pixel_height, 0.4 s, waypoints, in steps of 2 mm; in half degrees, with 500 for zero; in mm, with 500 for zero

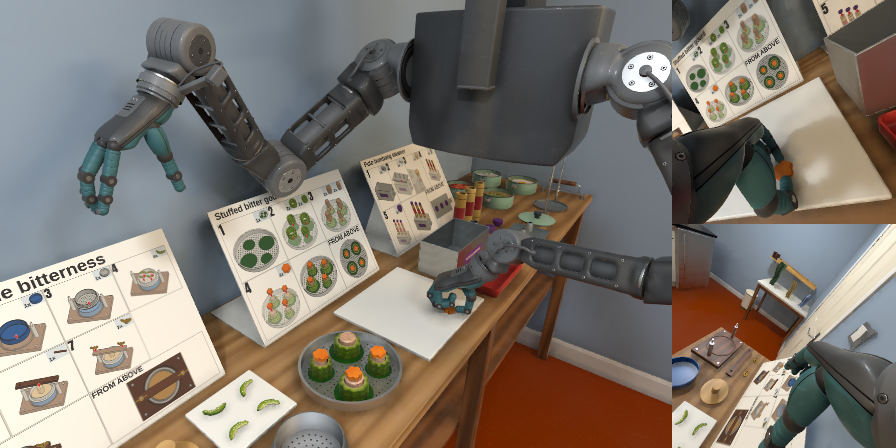R -278 203 574, 0 100 0, -63 0 -77, 96, tips 15 -12 123, 21 106 124, 4 106 125, -13 107 122. L 263 579 823, 0 100 0, 93 0 -37, 12, tips 17 -27 107, 18 -64 108, 7 -44 68, -10 -40 61. Camera 1427, 0 40 92, 100 0 0

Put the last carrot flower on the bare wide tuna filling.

R141193612t500500500i500500500r500500500 L447305432501500499488t500494498i501509496m500500497r500499497
